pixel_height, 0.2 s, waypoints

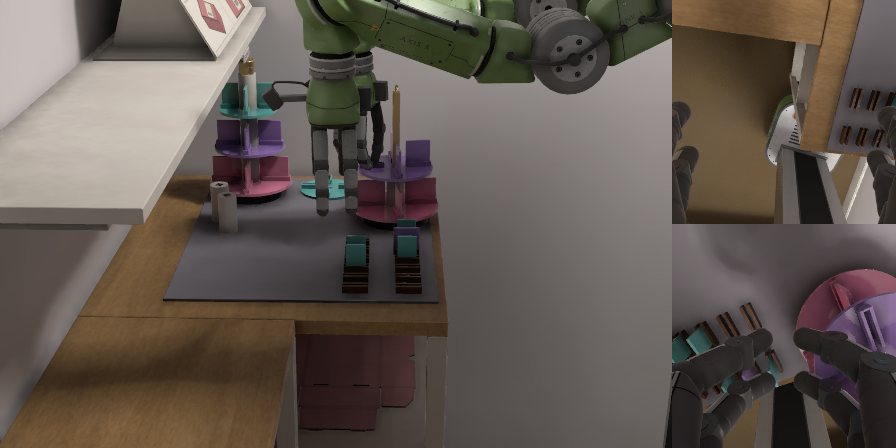R 37 575 1718, 6 100 -1, 39 -2 92, 14, tips 18 -15 146, 18 15 146, -18 15 147, -18 -15 146. L -7 489 1350, 0 100 0, -6 0 100, 126, tips 18 74 147, 18 -74 147, -18 -74 147, -18 74 147. Base. Camera 721, 0 37 93, 100 1 0

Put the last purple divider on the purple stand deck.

R380182121498477501501t500501500i500500500m500500500r500500500 L333184232 B500500500
